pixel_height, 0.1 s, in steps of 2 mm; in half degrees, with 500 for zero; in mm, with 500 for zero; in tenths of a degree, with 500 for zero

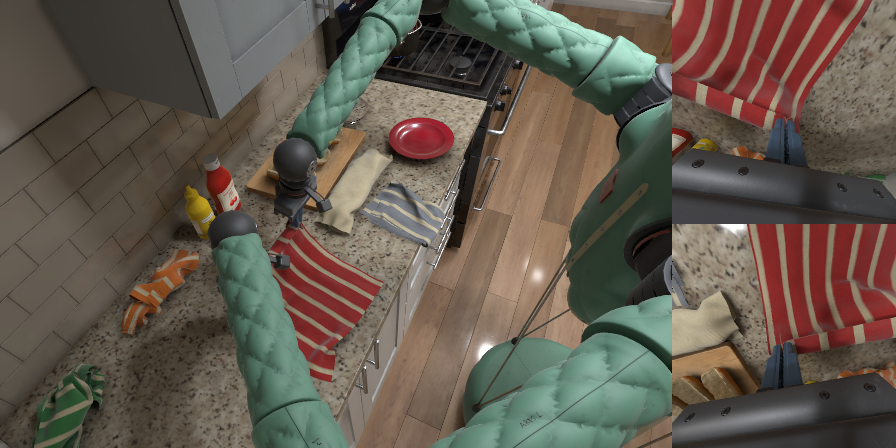R -160 785 677, -14 99 8, -47 0 -88, 2. L -260 784 490, -15 98 8, -31 3 -95, 2. Base. Camera 1366, -6 76 64, 100 8 0

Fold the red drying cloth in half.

R288221282500500500499 L237288282500500501498 B500500500
